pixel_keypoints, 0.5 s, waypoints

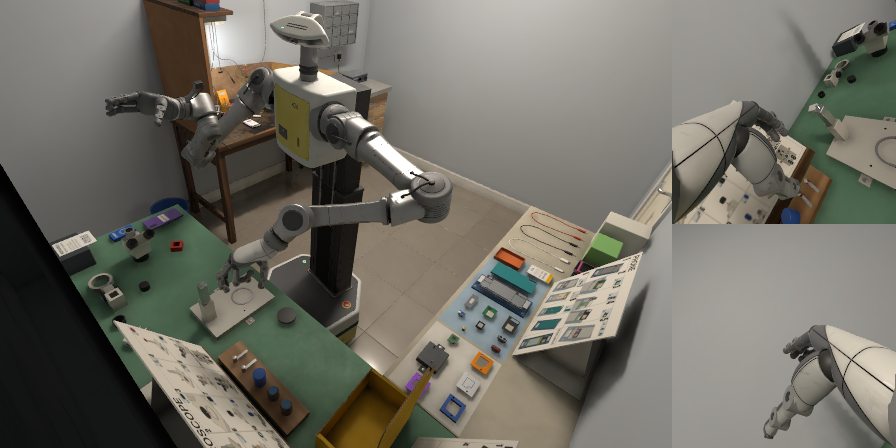R -535 -297 957, -5 59 -81, -94 -30 -16, 104, tips 9 -10 133, 25 112 135, 7 113 135, -11 113 131. L -239 157 939, -18 86 47, 93 -1 37, 70, tips 12 -8 134, 26 -95 136, 6 -95 135, -10 -43 71. Base. Camera 956, 7 -78 -62

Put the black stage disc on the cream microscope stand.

R320312500323344500275320500 L448575650464610653432620663t500501500i500500500m500500500r500500500 B500500500
